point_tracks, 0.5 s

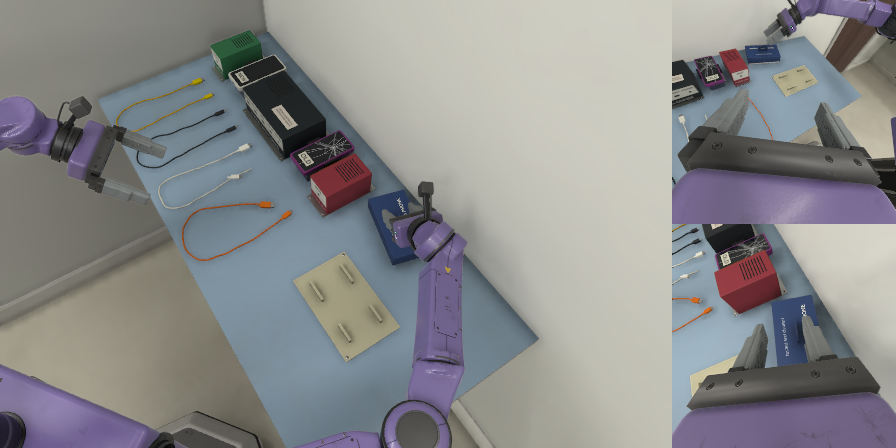R 138 -23 1068, -23 -31 92, 95 -26 16, 50. L -331 -90 879, 86 33 38, -8 84 -53, 94. Base. Camera 1023, 0 -52 -85
0: (420.4, 230.4, 0.957)
1: (383.5, 216.7, 1.063)
2: (413.6, 208.5, 1.074)
10: (77.7, 146.3, 0.833)
11: (139.9, 198.5, 0.849)
12: (158.0, 148.0, 0.909)
base: (0.000, 0.000, 0.000)

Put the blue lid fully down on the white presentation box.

0: (415.3, 252.5, 0.899)
1: (376.5, 235.8, 1.004)
2: (408.4, 227.0, 1.015)
10: (77.7, 146.5, 0.832)
11: (140.0, 198.7, 0.848)
12: (158.1, 148.1, 0.909)
